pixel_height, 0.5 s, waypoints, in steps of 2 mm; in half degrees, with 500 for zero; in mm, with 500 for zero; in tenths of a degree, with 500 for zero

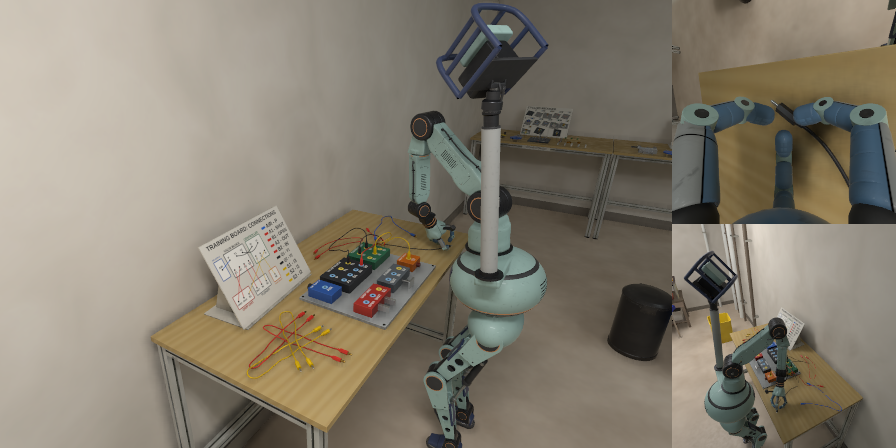R 495 823 1701, 60 77 23, -72 64 -28, 22, tips 0 -19 132, 16 9 132, -17 9 133. Base. Camera 1661, 0 39 92, 100 0 0

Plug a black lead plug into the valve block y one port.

R447246413500499500500t500500500i501500501m500501500 B500500500
